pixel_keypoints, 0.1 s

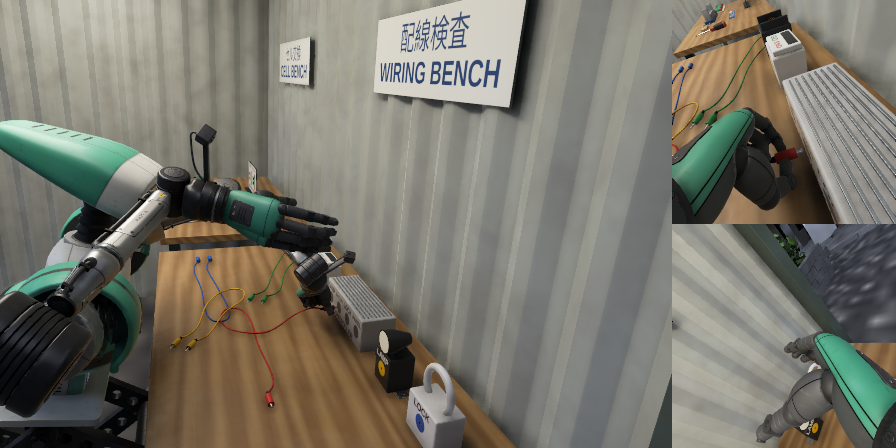R -45 -18 779, 75 5 66, 61 34 -72, 96, tips 15 -12 123, 21 106 124, 4 106 125, -13 107 122, -28 104 102. L -22 234 1235, 31 85 42, 37 30 -88, 2, tips 18 -34 106, 18 -57 108, 6 -45 63, -10 -43 56, -22 -41 51. Base. Camera 625, 5 -95 -30

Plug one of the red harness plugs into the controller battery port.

R411475500 L477575501492631504490627498t500494497i502507497m500501501r500500500l500500500 B500500500
